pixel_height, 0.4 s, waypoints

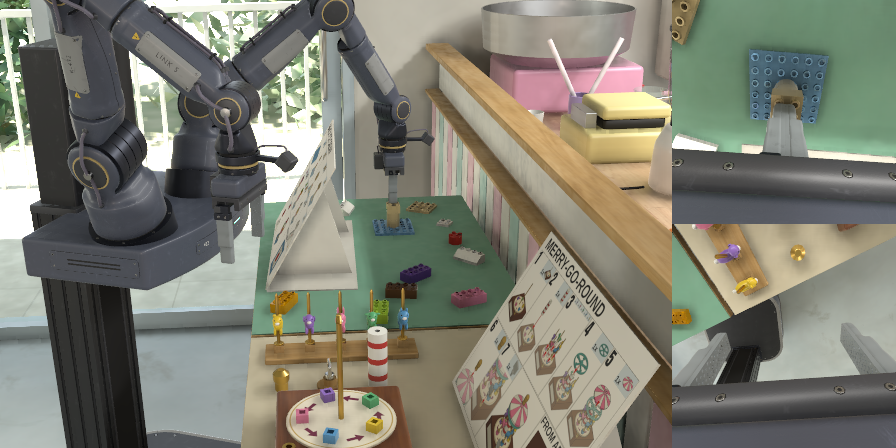R -162 503 1305, 0 100 0, -31 0 -95, 110. L 123 666 2007, 0 100 1, 3 1 -100, 0. Base. Camera 747, -1 34 94, 100 2 0

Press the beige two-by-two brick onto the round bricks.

R242241243 L390202066500500501501
